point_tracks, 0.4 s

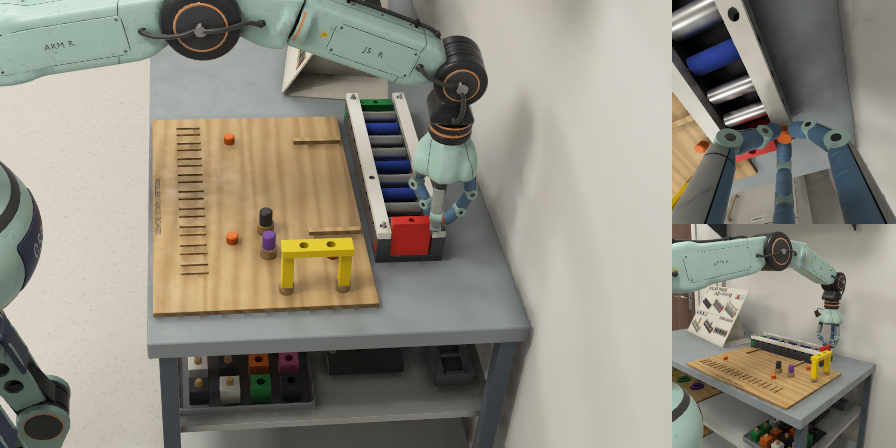R 152 -10 1646, -5 78 63, 73 46 -51, 11, tips 0 -13 145, 12 7 145, -12 7 145. Base. Camera 1951, 6 -77 -63
0: (446.3, 150.1, 1.570)
1: (429.4, 211.5, 1.654)
2: (445.8, 221.1, 1.638)
3: (0.000, -0.013, 0.145)
4: (0.012, 0.007, 0.145)
5: (-0.012, 0.007, 0.145)
base: (0.000, 0.000, 0.000)

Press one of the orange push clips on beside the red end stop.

0: (446.4, 150.1, 1.571)
1: (432.2, 213.2, 1.651)
2: (442.7, 219.3, 1.641)
3: (0.000, -0.002, 0.139)
4: (-0.005, 0.000, 0.135)
5: (0.003, -0.001, 0.136)
